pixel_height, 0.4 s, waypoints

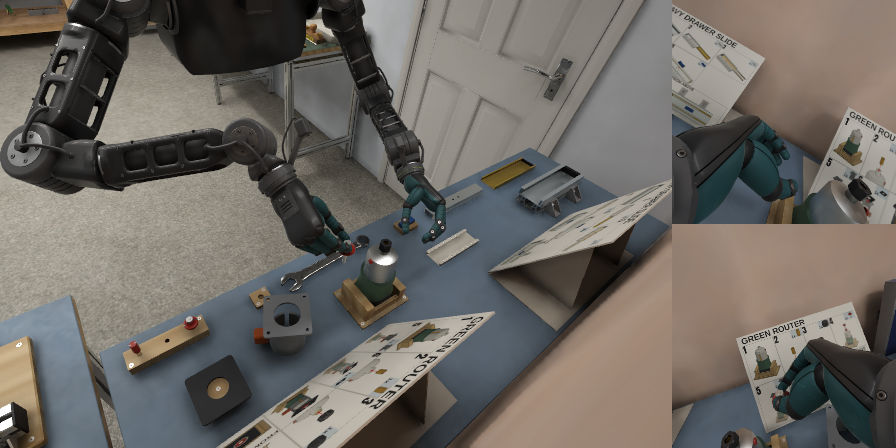R 53 444 400, 72 69 7, 10 -1 -100, 2, tips 15 34 124, 16 56 125, 6 45 63, -10 43 56. L 224 541 532, -35 47 -81, -92 1 40, 30, tips 15 -24 125, 21 -69 125, 4 -69 125, -12 -70 122. Camera 695, 6 71 71, 100 -9 0

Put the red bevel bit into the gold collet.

R386214271500494499498t502512496i502489496m500500500r500500500 L416231153500500500499t500499499i500500500m500501500r500500500
